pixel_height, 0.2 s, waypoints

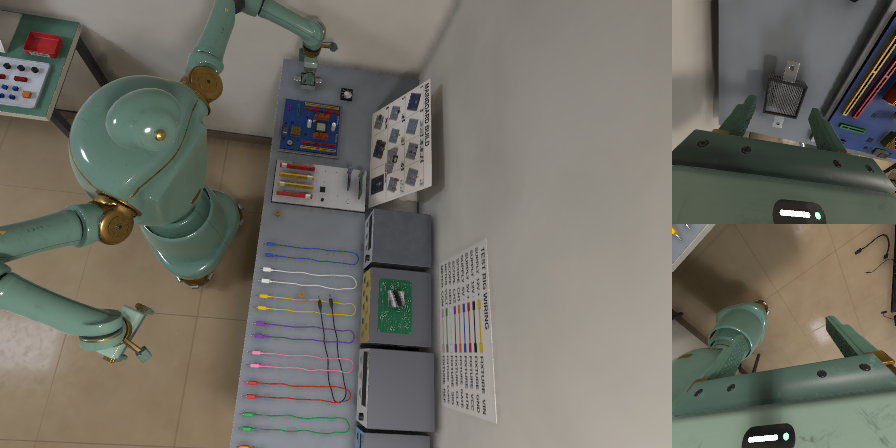R -359 1095 45, 0 100 0, -40 0 -92, 110. L 77 1299 1063, 0 100 0, 0 0 -100, 74. Base. Camera 1371, 13 94 31, 99 -14 0

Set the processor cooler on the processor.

R135333276500500500500 L308073068501501500500 B500500500
